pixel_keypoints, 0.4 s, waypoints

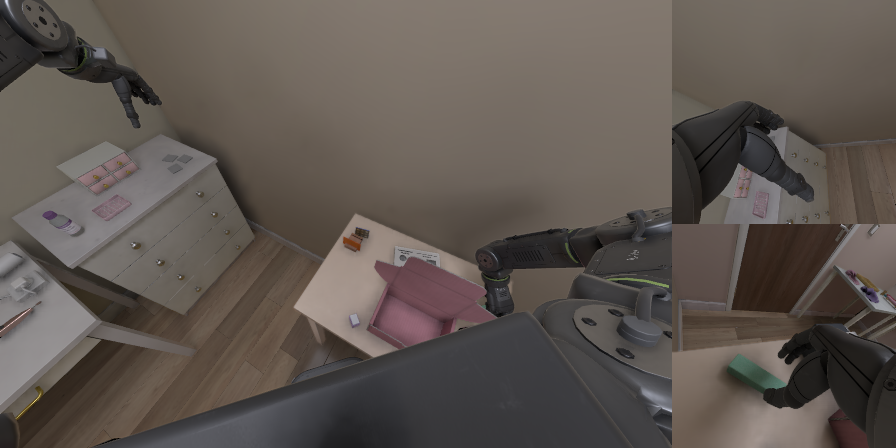R 489 251 697, 16 52 84, 23 81 -54, 43, tips 13 11 104, 20 67 105, 5 67 105, -8 34 56, -18 33 50. L -429 -255 507, 0 59 81, 4 81 -59, 81, tips 13 10 103, 18 -89 104, 3 -90 105, -11 -90 102, -24 -88 86. Base. Head -15 54. Camera 1560, 0 -59 -81

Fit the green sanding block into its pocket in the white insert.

R666614552643610547656643543t500500500i500500500r500500499l499500499 L266234500 B500500500
